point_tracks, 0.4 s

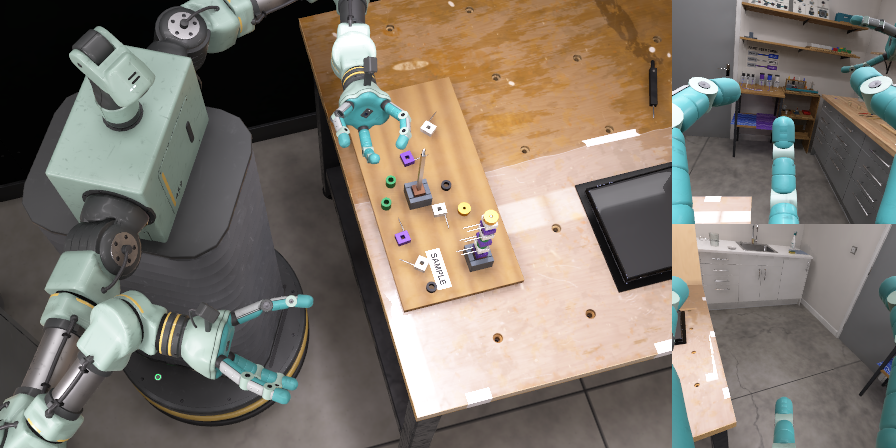R -62 187 1220, 98 20 -4, -21 98 -6, 142, tips 0 -82 147, 71 41 147, -71 41 147. L 64 -119 1469, 14 78 -61, -80 -27 -53, 61, tips 0 62 147, 39 -22 146, -7 -4 147. Camera 1749, -2 -41 -91
0: (205.2, 340.5, 1.224)
1: (302.4, 300.9, 1.225)
2: (277.7, 417.1, 1.215)
3: (0.000, -0.082, 0.147)
4: (0.071, 0.041, 0.147)
5: (-0.071, 0.041, 0.147)
10: (362.3, 100.8, 1.543)
11: (354.3, 143.5, 1.448)
12: (392.4, 158.9, 1.491)
13: (0.000, 0.062, 0.147)
14: (0.039, -0.022, 0.146)
15: (-0.007, -0.004, 0.147)

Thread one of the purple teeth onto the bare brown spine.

0: (205.2, 340.3, 1.224)
1: (302.5, 300.8, 1.224)
2: (277.6, 417.1, 1.215)
10: (376.3, 113.5, 1.540)
11: (383.2, 169.0, 1.464)
12: (409.1, 178.3, 1.528)
13: (0.000, 0.062, 0.146)
